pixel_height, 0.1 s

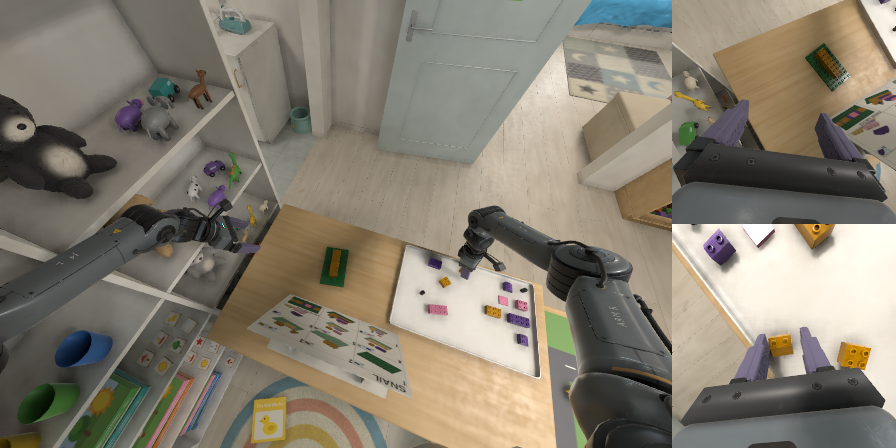R 519 853 275, 24 94 -25, -72 0 -69, 44. L -283 654 327, 49 83 27, 53 -4 -85, 94. Base. Camera 889, 0 87 50, 100 0 0

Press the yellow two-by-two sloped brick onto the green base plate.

R466272036 L248236235 B500500500
